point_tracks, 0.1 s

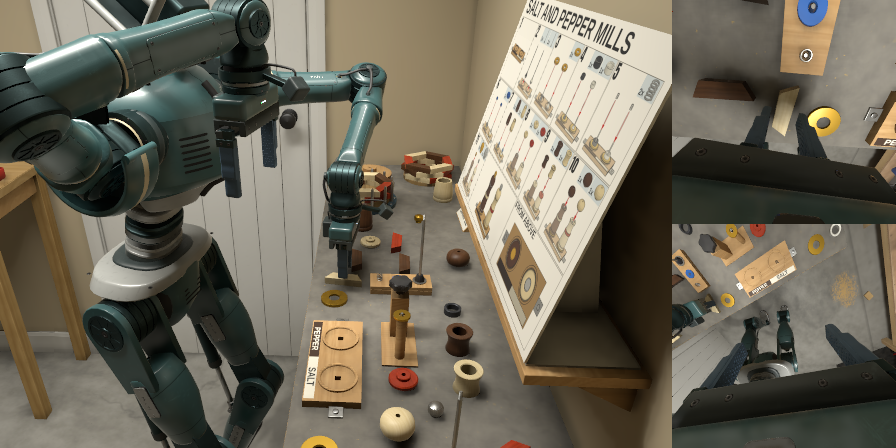R -121 -74 796, 0 89 45, -31 43 -85, 110. L 19 94 1184, 0 90 45, -19 44 -88, 36. Base. Camera 662, 0 -89 -45
0: (245.3, 89.5, 0.741)
1: (270.1, 157.2, 0.851)
2: (230.8, 189.0, 0.741)
10: (344.1, 216.5, 1.130)
11: (341.6, 272.9, 1.159)
12: (346.2, 259.9, 1.208)
base: (0.000, 0.000, 0.000)

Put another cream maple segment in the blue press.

0: (245.3, 89.6, 0.741)
1: (270.0, 157.2, 0.851)
2: (230.8, 189.0, 0.741)
10: (343.5, 224.5, 1.139)
11: (341.1, 280.4, 1.168)
12: (345.7, 267.1, 1.217)
